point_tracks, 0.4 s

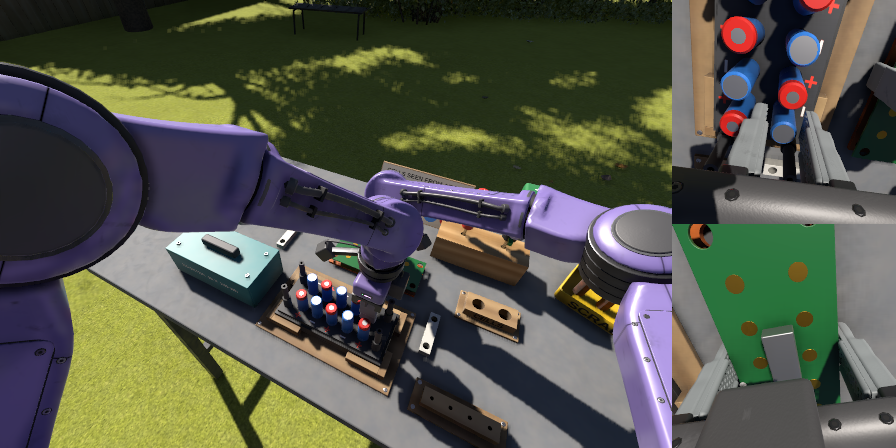R 95 89 696, 0 70 71, 46 -64 62, 86. L 66 150 546, 0 70 72, 45 -64 62, 31. Base. Head 3 45. Camera 571, 0 -70 -71
0: (381.3, 225.3, 0.611)
1: (366.9, 278.3, 0.663)
2: (383.8, 245.8, 0.729)
10: (378.4, 266.0, 0.460)
11: (376.5, 294.2, 0.562)
12: (366.0, 316.8, 0.530)
base: (0.000, 0.000, 0.000)
head: (0.048, 0.793)

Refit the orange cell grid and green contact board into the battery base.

0: (381.2, 225.3, 0.611)
1: (367.5, 277.3, 0.666)
2: (383.3, 246.6, 0.728)
10: (379.4, 260.5, 0.451)
11: (377.2, 290.2, 0.552)
12: (366.7, 313.0, 0.521)
